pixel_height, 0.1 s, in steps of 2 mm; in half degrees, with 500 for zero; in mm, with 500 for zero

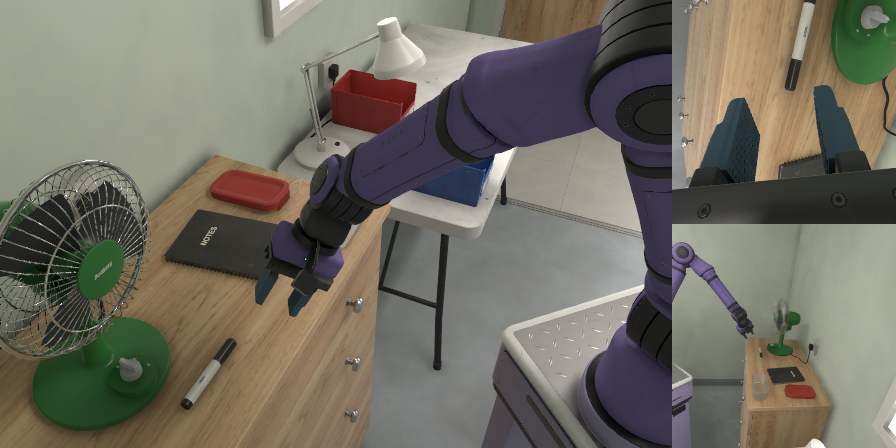R -81 631 579, -49 84 -22, -86 -51 -2, 42. Camera 1756, 0 65 76, 100 0 0

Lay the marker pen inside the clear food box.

R261300540485518481500
